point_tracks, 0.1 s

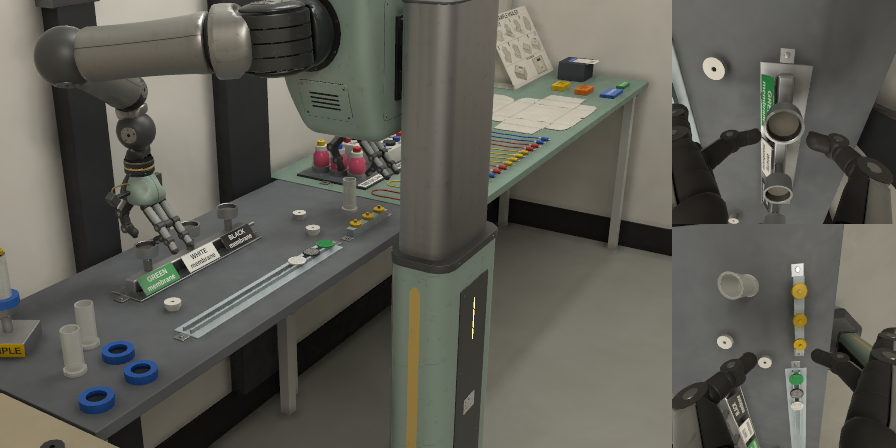R 45 -129 2084, 1 93 37, 84 20 -51, 59, tips 0 -40 138, 23 102 130, 0 38 139, -23 102 130. L -392 32 1799, 0 93 38, -84 -20 51, 46, tips 0 33 130, 23 -101 130, 0 -31 131, -23 -100 132. Base. Camera 806, -1 -93 -38
0: (354.0, 120.3, 2.039)
1: (339.8, 166.3, 2.104)
2: (368.1, 171.8, 2.064)
3: (0.000, -0.040, 0.138)
4: (0.023, 0.102, 0.130)
5: (0.000, 0.038, 0.139)
6: (-0.023, 0.102, 0.130)
10: (140.0, 183.8, 1.754)
11: (133.5, 235.3, 1.816)
12: (156.9, 242.1, 1.782)
13: (0.000, 0.033, 0.130)
14: (0.023, -0.101, 0.130)
15: (0.000, -0.031, 0.131)
16: (-0.023, -0.100, 0.132)
base: (0.000, 0.000, 0.000)

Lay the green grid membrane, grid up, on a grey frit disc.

0: (354.5, 120.3, 2.039)
1: (341.5, 166.5, 2.102)
2: (367.3, 171.6, 2.066)
3: (0.000, -0.037, 0.133)
4: (0.023, 0.103, 0.128)
5: (0.000, 0.033, 0.132)
6: (-0.023, 0.103, 0.128)
10: (137.7, 179.3, 1.730)
11: (128.1, 230.7, 1.797)
12: (158.0, 239.3, 1.754)
13: (0.000, 0.043, 0.141)
14: (0.023, -0.102, 0.129)
15: (0.000, -0.041, 0.142)
16: (-0.023, -0.103, 0.129)
